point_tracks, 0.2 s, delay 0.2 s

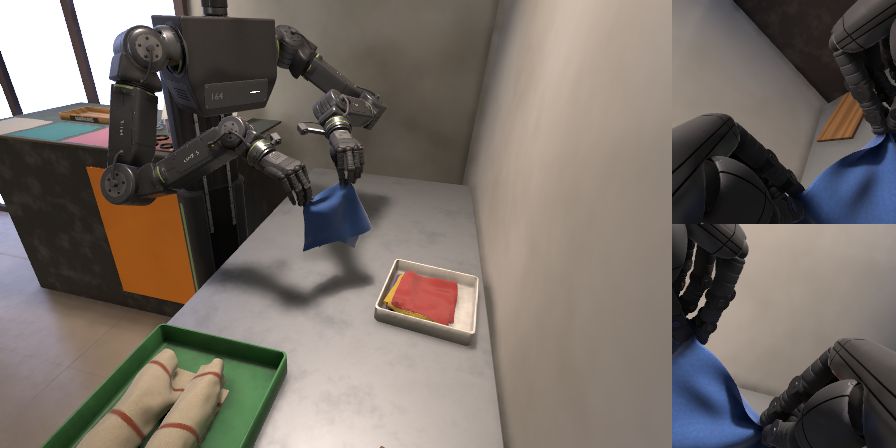R -61 -57 796, 45 84 31, 65 -6 -76, 0, tips 12 33 105, 19 40 105, 3 42 105, -10 38 102, -24 40 92. L 17 -96 833, 9 99 12, -26 -9 96, 0, tips 11 -34 104, 18 -44 106, 3 -46 104, -11 -38 102, -24 -40 92. Base. Camera 1383, 3 -88 -48
0: (278.1, 145.0, 0.758)
1: (303.4, 196.5, 0.803)
2: (309.0, 195.4, 0.788)
3: (0.012, 0.033, 0.105)
4: (0.019, 0.040, 0.105)
5: (0.003, 0.042, 0.105)
6: (-0.010, 0.038, 0.102)
7: (-0.024, 0.040, 0.092)
10: (337.7, 124.8, 0.819)
11: (341.2, 180.0, 0.843)
12: (343.7, 179.8, 0.823)
13: (0.011, -0.034, 0.104)
14: (0.018, -0.044, 0.106)
15: (0.003, -0.046, 0.104)
16: (-0.011, -0.038, 0.102)
17: (-0.024, -0.040, 0.092)
base: (0.000, 0.000, 0.000)

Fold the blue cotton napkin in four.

0: (270.9, 160.9, 0.765)
1: (305.7, 204.4, 0.816)
2: (310.3, 203.3, 0.799)
3: (0.015, 0.057, 0.093)
4: (0.016, 0.026, 0.099)
5: (0.004, 0.037, 0.102)
6: (-0.010, 0.039, 0.103)
10: (335.0, 124.6, 0.815)
11: (340.8, 179.6, 0.843)
12: (343.2, 179.7, 0.823)
13: (0.015, -0.055, 0.093)
14: (0.016, -0.027, 0.098)
15: (0.004, -0.042, 0.103)
